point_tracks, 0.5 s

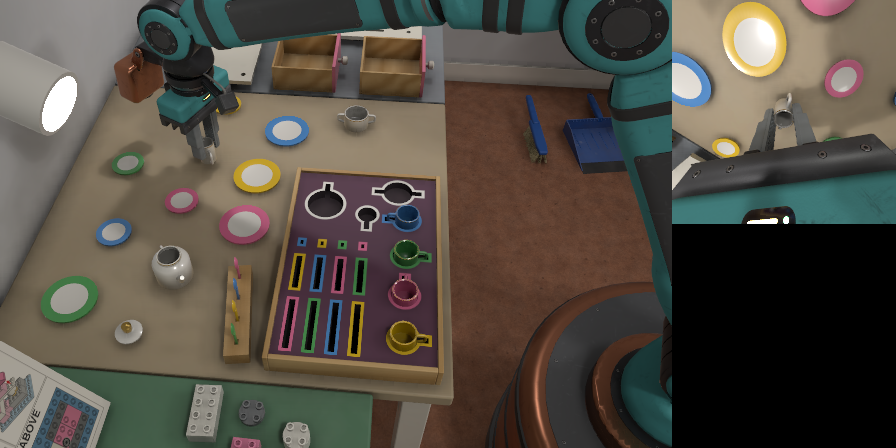R -209 -127 1004, 0 65 76, -52 65 -55, 24. Camera 731, 0 -64 -77
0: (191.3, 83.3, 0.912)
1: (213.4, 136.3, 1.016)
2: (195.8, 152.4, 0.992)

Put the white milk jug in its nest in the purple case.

0: (263.3, 88.5, 0.845)
1: (279.5, 147.5, 0.945)
2: (260.8, 159.1, 0.929)
